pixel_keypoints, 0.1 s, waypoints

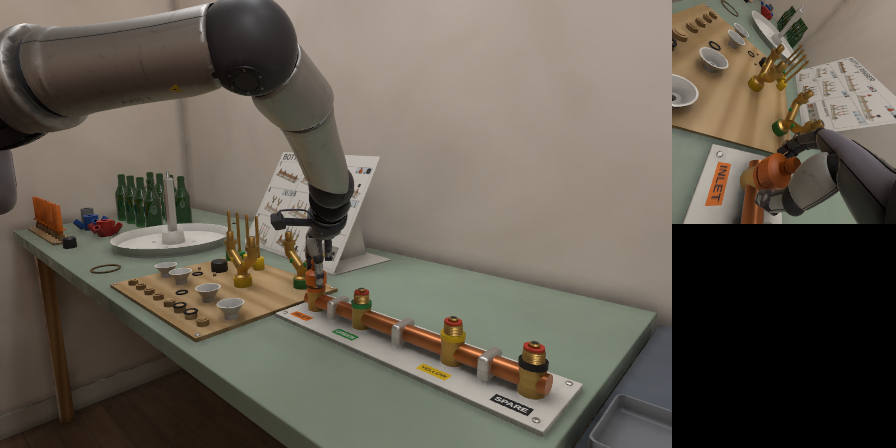R -35 93 814, 1 98 21, -18 -21 96, 47, tips 12 9 104, 19 68 105, 6 69 106, -8 35 53. Base. Camera 318, -1 -98 -20

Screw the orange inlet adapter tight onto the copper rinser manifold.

R477476503489579516467568490t500501500i500500500m500501500r500499503 B501501500
